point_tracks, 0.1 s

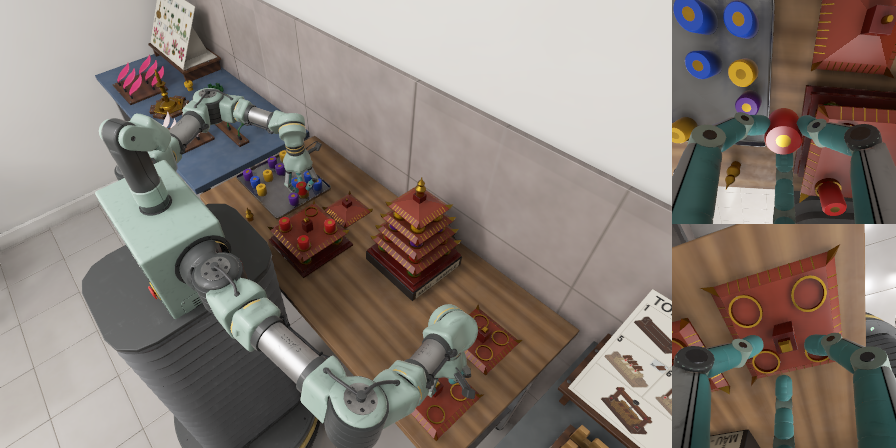R 245 367 1047, 5 68 73, -99 -5 12, 46, tips 0 -31 146, 27 15 146, -26 15 146. L -117 -130 1488, 6 67 74, 95 18 -24, 29, tips 0 23 146, 20 -12 146, -20 -11 146. Base. Camera 1118, -6 -68 -73
0: (444.2, 354.1, 0.959)
1: (451.9, 378.5, 1.043)
2: (423.8, 375.9, 1.051)
3: (0.000, -0.031, 0.146)
4: (0.027, 0.015, 0.146)
5: (-0.026, 0.015, 0.146)
10: (296.1, 157.1, 1.399)
11: (307.4, 185.9, 1.482)
12: (293.7, 183.6, 1.494)
13: (0.000, 0.023, 0.146)
14: (0.020, -0.012, 0.146)
15: (-0.020, -0.011, 0.146)
base: (0.000, 0.000, 0.000)

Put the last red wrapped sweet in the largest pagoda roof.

0: (444.2, 354.1, 0.959)
1: (452.0, 378.5, 1.043)
2: (423.7, 375.9, 1.051)
5: (-0.026, 0.014, 0.147)
10: (301.5, 166.6, 1.355)
11: (310.7, 195.5, 1.439)
12: (300.8, 193.8, 1.448)
13: (0.000, 0.004, 0.137)
14: (-0.003, 0.002, 0.132)
15: (0.004, 0.002, 0.133)
